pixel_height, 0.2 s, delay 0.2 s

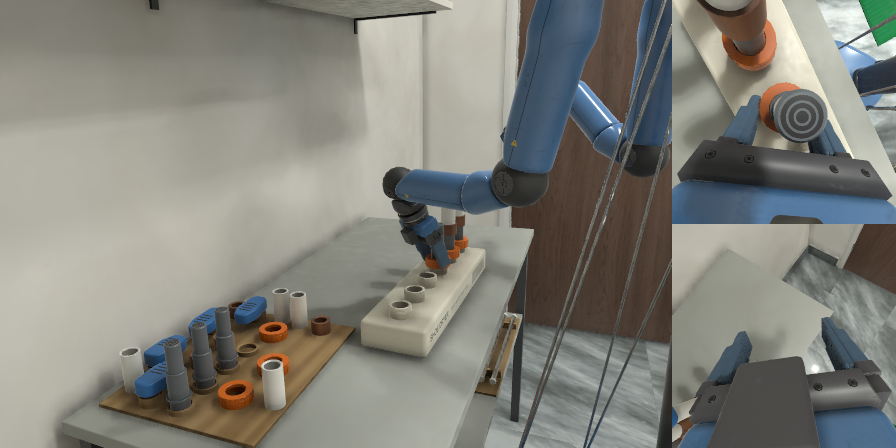R 535 194 1594, -23 71 67, 94 0 33, 94. L 224 439 1240, 41 89 20, 45 0 -89, 59. Base. Camera 542, -1 27 96, 100 5 0

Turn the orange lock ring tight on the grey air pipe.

R519135348 L434256103501602500511 B500500500
